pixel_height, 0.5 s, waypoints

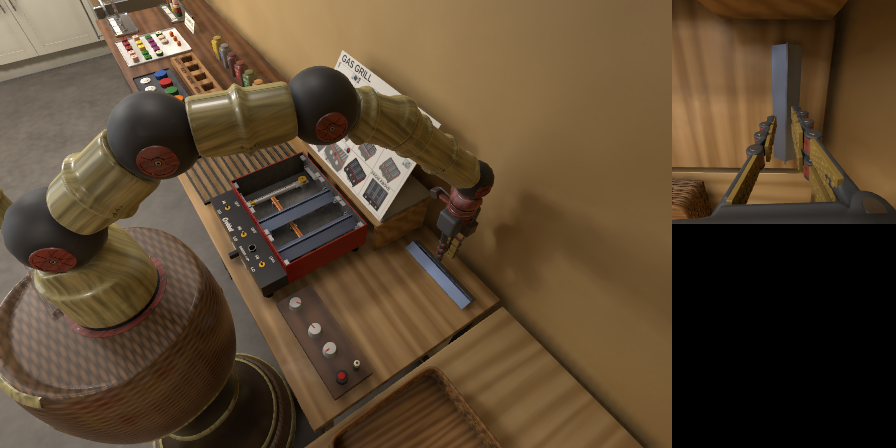R 291 847 577, -1 100 0, 81 1 58, 22. Base. Camera 946, 0 78 62, 100 0 0

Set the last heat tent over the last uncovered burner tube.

R438261040500507499500 B500500500
